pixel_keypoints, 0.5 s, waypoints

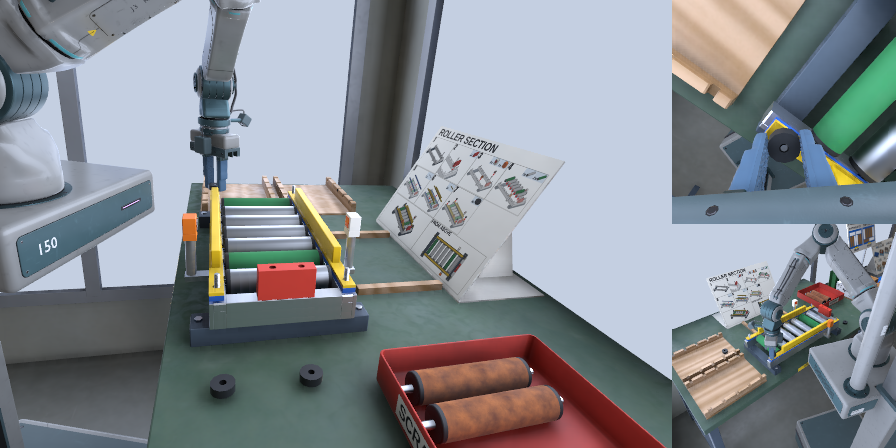R -281 -93 966, -9 93 36, 85 26 -46, 28. Base. Camera 367, 9 -93 -34

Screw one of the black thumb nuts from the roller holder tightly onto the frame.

R379362501382436508374443492 B500500500
